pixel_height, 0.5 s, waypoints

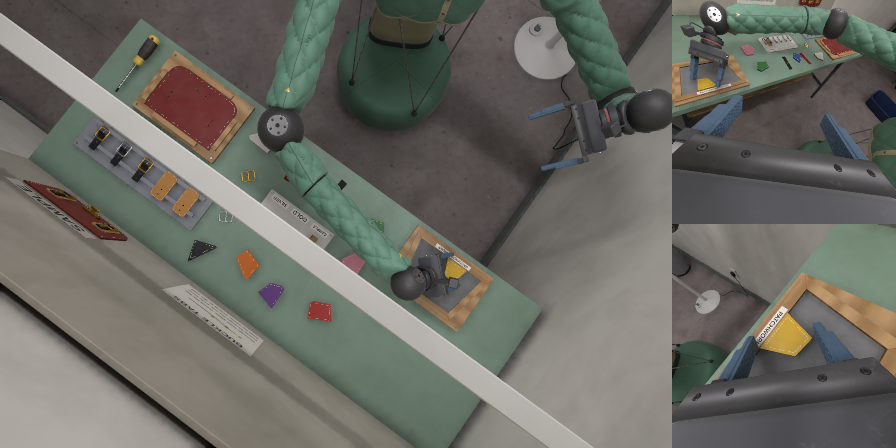R 342 1228 -39, 73 67 13, 18 0 -98, 78. L 479 964 263, -83 54 -16, -24 -7 97, 110. Base. Camera 1259, 1 100 8, 100 -1 0

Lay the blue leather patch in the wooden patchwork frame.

R450266076500504500518 L540141294
